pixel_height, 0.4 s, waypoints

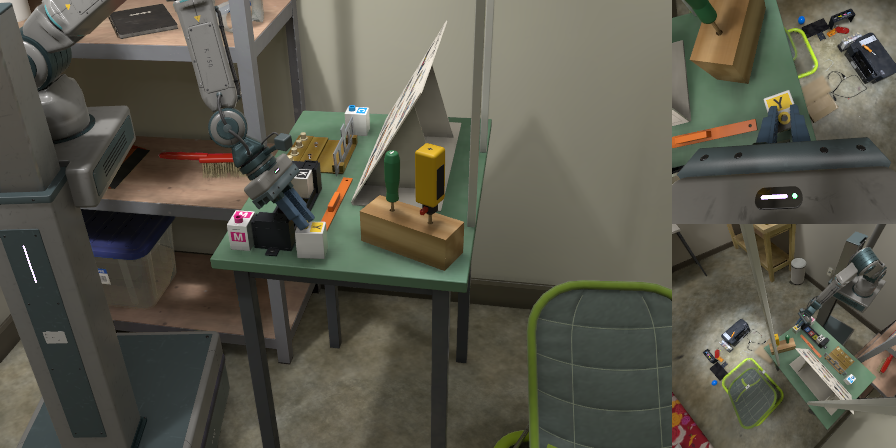R -108 778 1217, 57 78 -24, -39 0 -92, 16. Base. Camera 856, -3 54 84, 100 6 0

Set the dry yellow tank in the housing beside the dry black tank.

R307191128499500499495 B500500500
